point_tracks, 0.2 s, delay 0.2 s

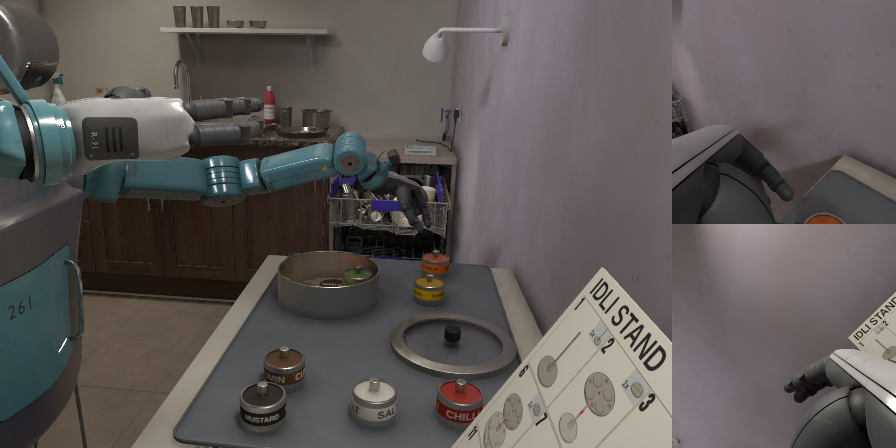R -135 -116 548, 23 -36 90, 97 17 -18, 96, tips 15 -12 123, 21 106 124, 4 106 125. L 186 0 1212, 46 88 -5, -53 23 -81, 14, tips 15 -26 124, 15 -67 125, 6 -43 74. Camera 456, 2 -96 -29
0: (124.5, 129.6, 0.440)
1: (140.9, 95.2, 0.559)
2: (251.5, 111.4, 0.538)
3: (0.015, -0.012, 0.123)
4: (0.021, 0.106, 0.124)
5: (0.004, 0.106, 0.125)
10: (395.6, 173.6, 1.218)
11: (418.6, 224.9, 1.198)
12: (425.1, 221.2, 1.226)
13: (0.015, -0.026, 0.124)
14: (0.015, -0.067, 0.125)
15: (0.006, -0.043, 0.074)

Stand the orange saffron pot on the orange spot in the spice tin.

0: (125.1, 130.0, 0.440)
1: (141.4, 95.5, 0.559)
2: (252.0, 111.8, 0.538)
10: (405.6, 196.3, 1.217)
11: (429.4, 247.6, 1.200)
12: (434.5, 244.1, 1.223)
13: (0.015, -0.031, 0.124)
14: (0.015, -0.063, 0.125)
15: (0.006, -0.043, 0.073)
